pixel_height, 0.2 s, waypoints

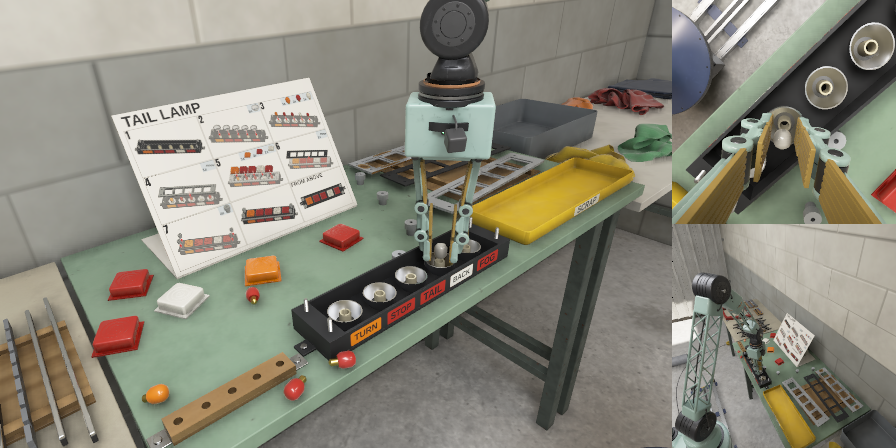R 153 390 654, 0 100 0, -97 0 23, 29. Base. Camera 444, -2 46 89, 100 5 0

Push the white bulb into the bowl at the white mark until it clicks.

R440244053500500500483 B500500500
